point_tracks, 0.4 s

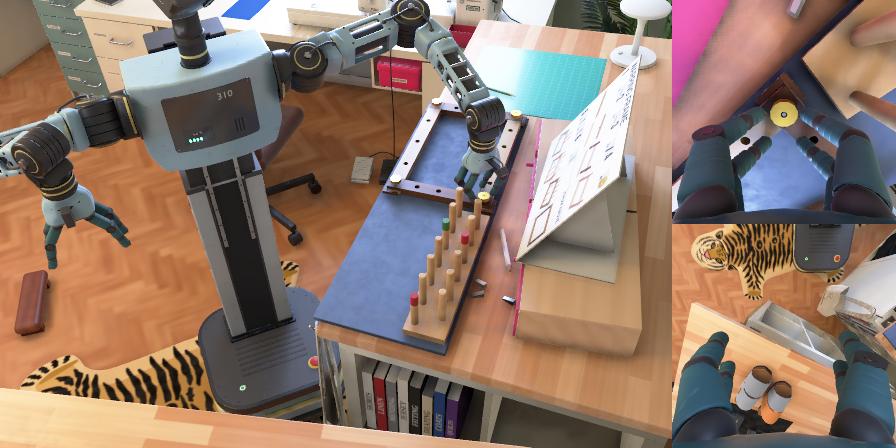R -456 39 1231, 9 72 69, 94 -29 19, 112, tips 19 -66 131, 19 66 131, -19 66 131, -19 -66 131. L 346 -81 1619, 9 73 68, -90 35 -26, 36, tips 18 25 131, 19 -27 131, -19 -22 131, -19 22 131. Base. Camera 2049, -9 -72 -69
0: (63.0, 195.3, 1.148)
1: (50.3, 255.1, 1.218)
2: (122.5, 233.7, 1.243)
3: (0.019, -0.066, 0.131)
4: (0.019, 0.066, 0.131)
5: (-0.019, 0.066, 0.131)
6: (-0.019, -0.066, 0.131)
10: (481.1, 149.9, 1.537)
11: (468.2, 193.5, 1.612)
12: (487.7, 185.8, 1.626)
13: (0.018, 0.025, 0.131)
14: (0.019, -0.027, 0.131)
15: (-0.019, -0.022, 0.131)
16: (-0.019, 0.022, 0.131)
base: (0.000, 0.000, 0.000)

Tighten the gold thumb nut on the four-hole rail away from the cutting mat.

0: (63.0, 195.4, 1.148)
1: (50.3, 255.2, 1.218)
2: (122.5, 233.8, 1.243)
10: (482.0, 149.9, 1.537)
11: (468.8, 192.7, 1.614)
12: (488.7, 186.5, 1.624)
13: (0.018, 0.024, 0.131)
14: (0.019, -0.025, 0.131)
15: (-0.019, -0.025, 0.131)
16: (-0.019, 0.023, 0.131)
